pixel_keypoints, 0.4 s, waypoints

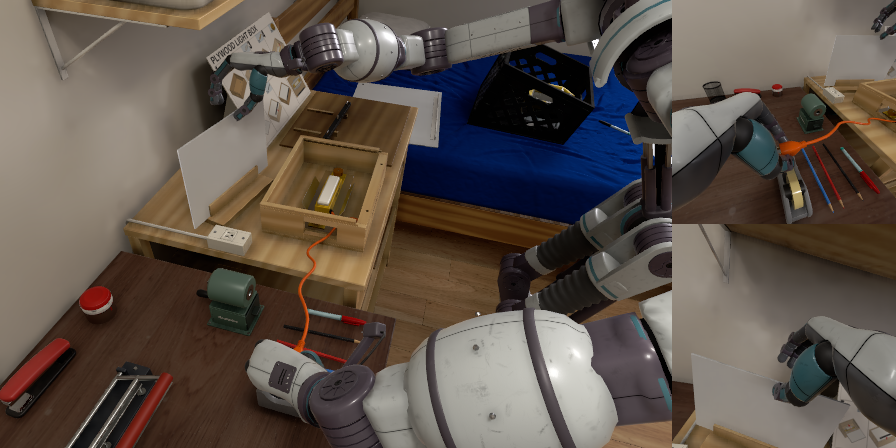R -247 -275 1060, -53 73 43, -80 -60 4, 40, tips 21 28 153, 34 88 154, 9 88 155. L -72 229 749, 5 28 96, 96 25 -13, 10, tips 22 -35 153, 24 -75 155, 9 -56 78. Base. Camera 764, 4 -75 -66

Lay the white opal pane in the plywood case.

R397300537402382519379370536t500500500i500500500m500499500 L443709499461710500450705499t503477493i503522492m500500501 B500500500
